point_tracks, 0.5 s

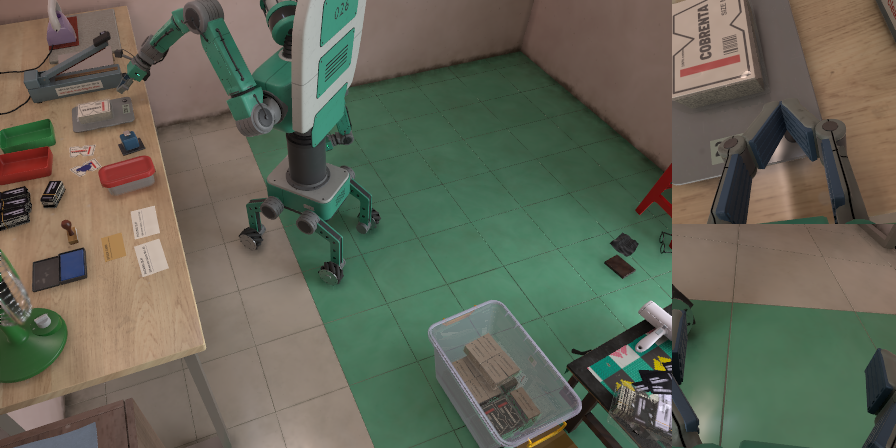R -152 -399 2806, -95 30 9, -17 -72 68, 116. L -822 -512 2009, -71 61 35, -29 -70 65, 0. Base. Camera 1960, 0 -68 -74
0: (327.8, 140.8, 2.795)
1: (308.2, 156.1, 2.760)
2: (304.8, 140.2, 2.852)
10: (137.7, 66.1, 1.967)
11: (119.4, 87.2, 2.015)
12: (119.5, 90.1, 2.002)
base: (0.000, 0.000, 0.000)

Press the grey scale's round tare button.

10: (140.3, 75.7, 1.996)
11: (122.2, 96.3, 2.044)
12: (122.4, 99.2, 2.031)
